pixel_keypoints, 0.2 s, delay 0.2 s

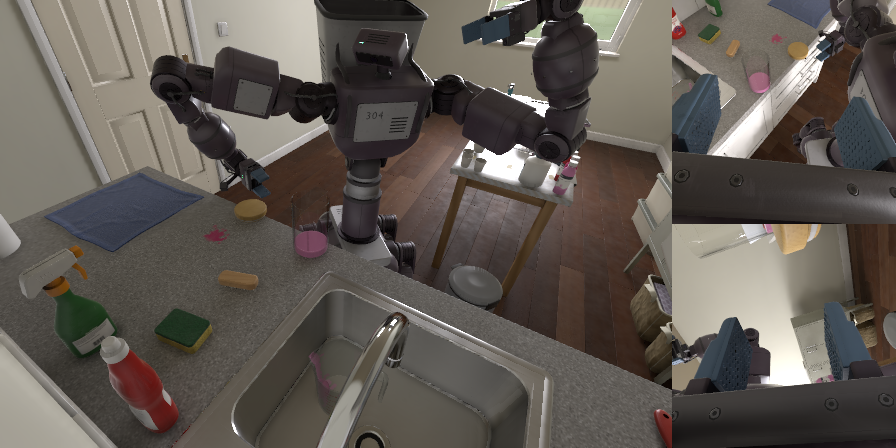R -246 -129 1099, 68 59 -44, -10 67 74, 60. L 311 -419 712, -94 32 14, -4 -50 87, 94. Camera 1532, 4 -79 -61

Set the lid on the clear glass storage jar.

R417425526424437506428465501 L695183500629215500651215501
